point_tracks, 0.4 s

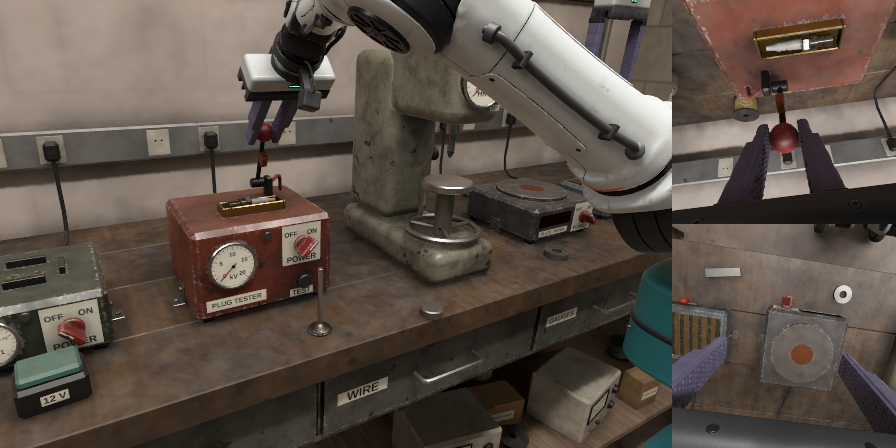R 603 -329 1062, -3 93 35, -87 15 -46, 128. L -123 -151 804, -37 43 83, -87 16 -47, 32. Camera 1332, 3 -93 -36
0: (618.4, 16.9, 1.020)
1: (625.2, 75.2, 1.096)
2: (584.7, 75.8, 1.028)
10: (282.3, 86.2, 0.705)
11: (247.7, 134.5, 0.792)
12: (276.5, 132.3, 0.816)

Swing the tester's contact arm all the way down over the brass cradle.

0: (618.2, 16.8, 1.019)
1: (625.1, 75.1, 1.096)
2: (584.5, 75.7, 1.028)
10: (297.6, 126.7, 0.679)
11: (263.6, 172.5, 0.768)
12: (287.1, 169.7, 0.788)
